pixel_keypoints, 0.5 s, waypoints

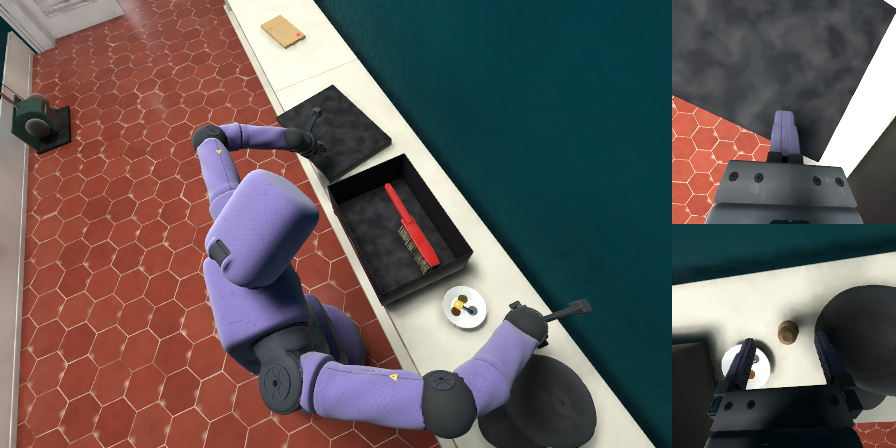R 421 216 714, 53 20 82, 40 80 -46, 68. L -43 -245 1071, 42 -6 91, 82 47 -34, 0. Camera 1296, -12 -45 -88

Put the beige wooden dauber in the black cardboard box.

R675670563670629547697673557 L467378500
